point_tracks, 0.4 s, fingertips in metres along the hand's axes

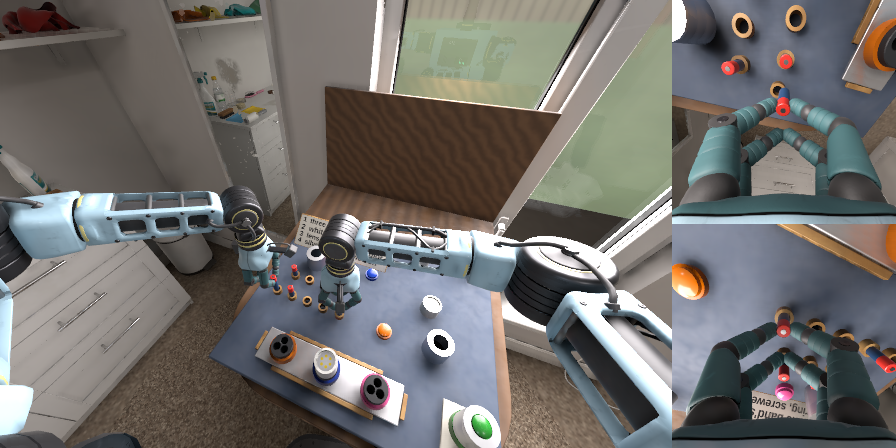R 9 184 582, 0 72 69, -100 -1 1, 9, tips 18 -13 130, 19 12 130, -19 7 128, -19 -7 128. L -173 132 587, 0 72 69, -13 69 -71, 9, tips 18 12 130, 19 -13 130, -19 -6 128, -19 5 128. Base. Camera 595, 0 -72 -69
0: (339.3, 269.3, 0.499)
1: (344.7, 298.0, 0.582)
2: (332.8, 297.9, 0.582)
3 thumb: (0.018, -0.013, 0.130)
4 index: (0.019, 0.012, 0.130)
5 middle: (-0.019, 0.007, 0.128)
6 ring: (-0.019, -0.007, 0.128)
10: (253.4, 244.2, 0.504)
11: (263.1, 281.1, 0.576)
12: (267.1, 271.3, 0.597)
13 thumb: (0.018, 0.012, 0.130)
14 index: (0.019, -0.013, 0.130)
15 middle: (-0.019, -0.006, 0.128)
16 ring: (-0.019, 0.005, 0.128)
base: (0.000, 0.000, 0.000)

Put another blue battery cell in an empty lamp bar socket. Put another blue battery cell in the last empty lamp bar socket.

0: (347.0, 267.7, 0.444)
1: (349.7, 299.5, 0.527)
2: (340.8, 299.5, 0.527)
3 thumb: (0.019, -0.004, 0.127)
4 index: (0.019, -0.002, 0.124)
5 middle: (-0.019, -0.001, 0.124)
6 ring: (-0.019, 0.001, 0.125)
10: (253.5, 277.0, 0.413)
11: (265.8, 313.9, 0.488)
12: (268.7, 304.8, 0.503)
13 thumb: (0.018, 0.003, 0.126)
14 index: (0.019, 0.002, 0.124)
15 middle: (-0.019, 0.001, 0.125)
16 ring: (-0.019, -0.002, 0.124)
